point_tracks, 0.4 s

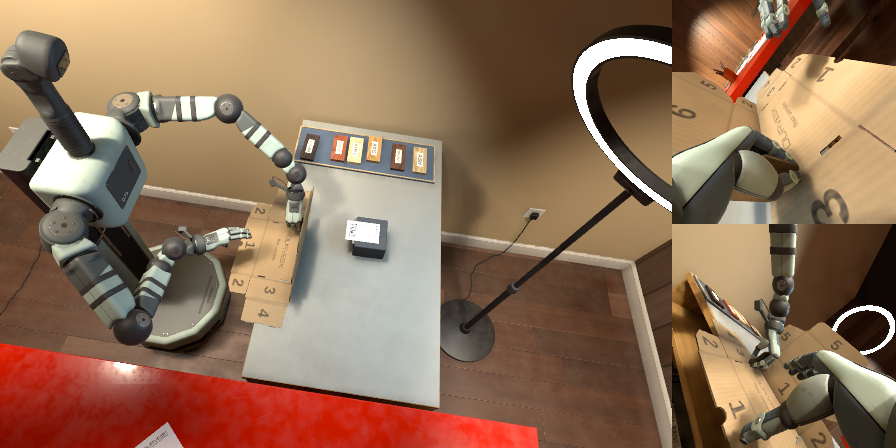R -333 53 1382, 47 23 85, 79 -53 -30, 81, tips 19 -6 105, 18 89 104, 4 91 105, -11 94 101. L -160 5 1497, -6 52 85, 3 -85 52, 0, tips 13 -31 103, 18 -41 104, 4 -41 104, -10 -44 102. Base. Camera 2179, 7 -50 -86
0: (208.3, 231.3, 1.279)
1: (223.9, 246.7, 1.397)
2: (245.7, 230.8, 1.367)
3: (0.019, -0.006, 0.105)
4: (0.018, 0.089, 0.104)
5: (0.004, 0.091, 0.105)
6: (-0.011, 0.094, 0.101)
10: (289.5, 205.7, 1.395)
11: (290.9, 221.9, 1.502)
12: (290.4, 226.7, 1.492)
13: (0.013, -0.031, 0.103)
14: (0.018, -0.041, 0.104)
15: (0.004, -0.041, 0.104)
16: (-0.010, -0.044, 0.102)
base: (0.000, 0.000, 0.000)

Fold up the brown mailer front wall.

0: (208.3, 233.5, 1.289)
1: (225.0, 247.6, 1.405)
2: (244.7, 233.0, 1.377)
3: (0.012, -0.002, 0.105)
4: (0.018, 0.079, 0.105)
5: (0.004, 0.083, 0.105)
6: (-0.011, 0.083, 0.102)
10: (289.9, 208.0, 1.410)
11: (290.7, 223.8, 1.517)
12: (290.3, 228.5, 1.507)
13: (0.014, -0.049, 0.097)
14: (0.017, -0.035, 0.101)
15: (0.004, -0.036, 0.102)
16: (-0.010, -0.042, 0.101)
